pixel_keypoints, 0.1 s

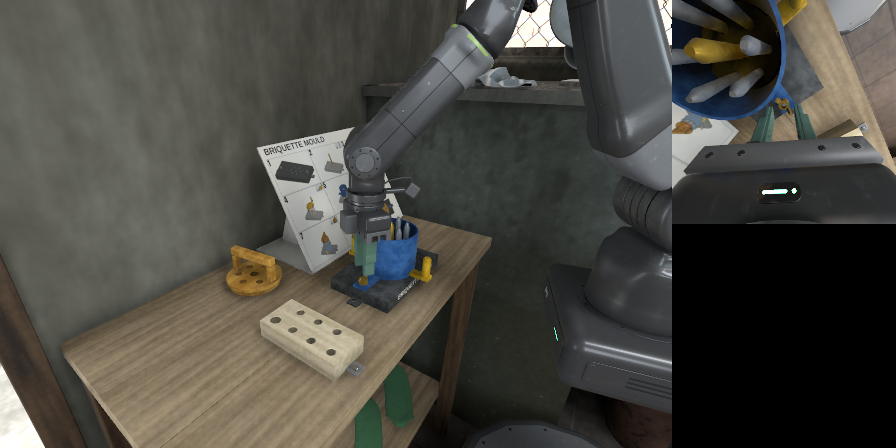R 55 77 672, 1 91 41, 35 38 -86, 29. Camera 418, 0 -91 -41

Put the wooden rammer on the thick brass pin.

R526458491518538490531554493
